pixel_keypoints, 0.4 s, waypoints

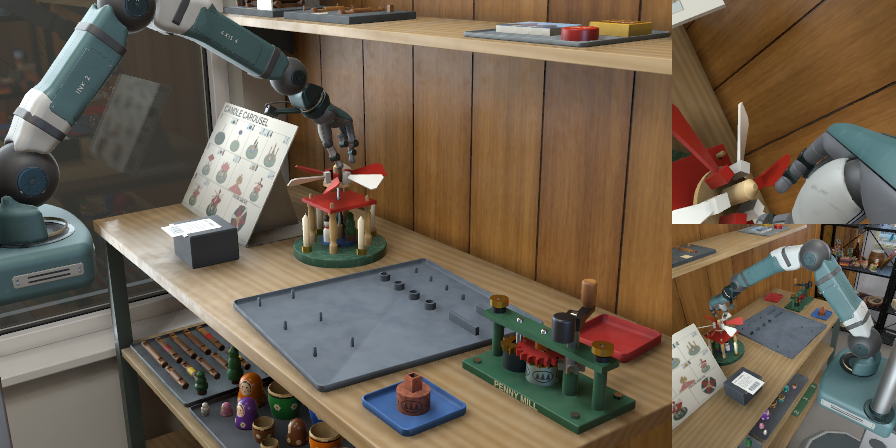R 20 -138 1777, 26 94 22, 63 -34 70, 14, tips 16 27 124, 15 68 126, 7 44 66. Base. Camera 637, -3 -95 -31

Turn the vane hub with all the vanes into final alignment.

R502317495493401507510396504t500500499i500500500m499501505 B500500500
